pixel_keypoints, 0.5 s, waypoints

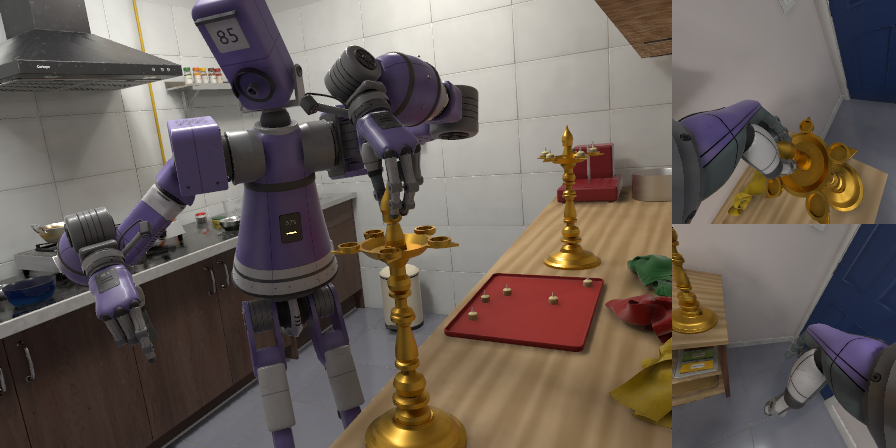R -302 193 835, 36 89 26, 32 15 -94, 52, tips 15 1 125, 15 93 126, 6 43 74, -10 40 66. L 81 -27 745, 13 97 20, -42 -13 90, 24, tips 15 -26 124, 24 -65 126, 7 -64 126, -10 -40 64. Base. Camera 505, -12 -97 -19

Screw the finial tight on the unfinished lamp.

R280580500315663502314689497t500500500i500500500m500501500r500500500 L545346501559468488550474513t501485496i499508497m499508497r500500496 B500500500
